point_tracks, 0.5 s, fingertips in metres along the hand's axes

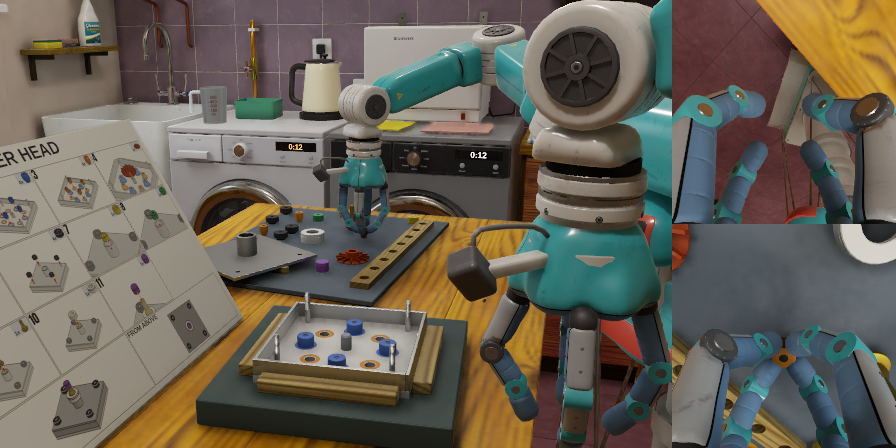R 48 5 1263, 0 96 26, 23 -26 94, 9, tips 0 -11 122, 11 0 122, 0 12 122, -12 0 122. L 148 117 453, 0 96 27, -96 -7 26, 38, tips 0 25 123, 25 0 123, 0 -26 123, -25 0 123. Base. Camera 383, -1 -96 -27
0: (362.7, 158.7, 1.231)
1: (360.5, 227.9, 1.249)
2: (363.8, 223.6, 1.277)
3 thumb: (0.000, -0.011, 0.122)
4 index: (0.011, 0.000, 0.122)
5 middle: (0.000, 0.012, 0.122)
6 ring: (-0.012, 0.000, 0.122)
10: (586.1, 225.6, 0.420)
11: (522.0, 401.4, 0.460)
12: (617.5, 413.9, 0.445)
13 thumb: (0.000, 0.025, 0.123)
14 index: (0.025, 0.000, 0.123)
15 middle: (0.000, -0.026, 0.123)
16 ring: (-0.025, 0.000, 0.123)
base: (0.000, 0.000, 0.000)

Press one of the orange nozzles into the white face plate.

0: (363.6, 120.8, 1.175)
1: (362.1, 193.2, 1.198)
2: (364.4, 190.6, 1.216)
3 thumb: (0.000, 0.008, 0.109)
4 index: (-0.018, 0.000, 0.099)
5 middle: (0.000, -0.016, 0.101)
6 ring: (0.017, 0.000, 0.099)
10: (586.2, 225.7, 0.420)
11: (521.9, 401.5, 0.460)
12: (617.8, 414.1, 0.445)
14 index: (0.026, 0.000, 0.123)
16 ring: (-0.026, 0.000, 0.123)
